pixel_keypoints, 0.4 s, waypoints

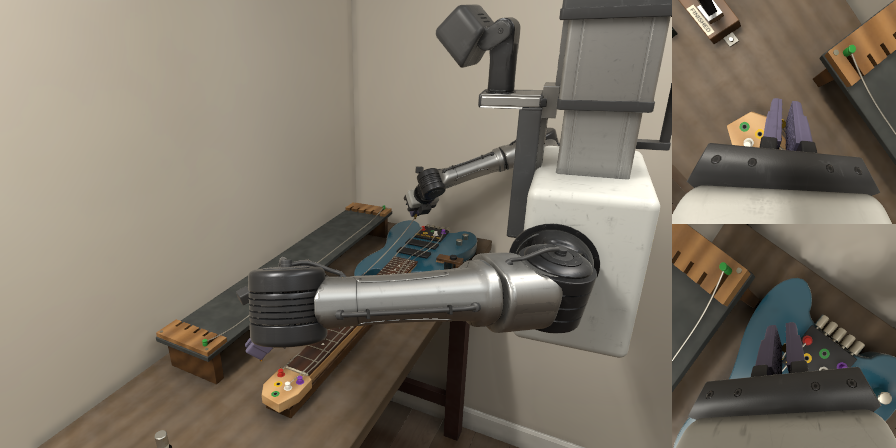R 265 -47 1671, -15 44 89, 96 -14 23, 9. L -160 250 1002, -62 77 16, -23 -37 90, 9. Base. Camera 1619, -4 -92 -39

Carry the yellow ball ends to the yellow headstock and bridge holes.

R599468496585495497590493496 L473645493436707488437716497 B500500500
